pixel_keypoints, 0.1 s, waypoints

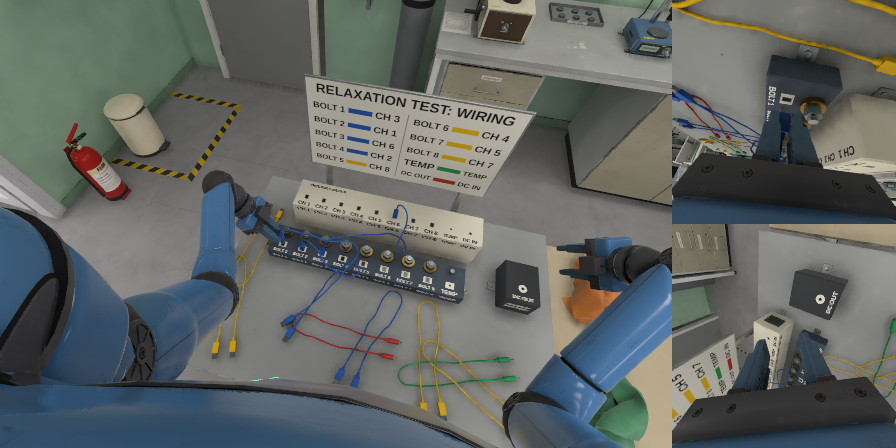R 495 77 694, -9 4 100, 9 100 -3, 40. L -171 33 942, 54 57 62, 27 -81 51, 15. Base. Head 16 58. Camera 1750, 0 -54 -84

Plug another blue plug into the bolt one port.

R783559499728531500731573500 L411482513442513508439522516 B500500500 E498500
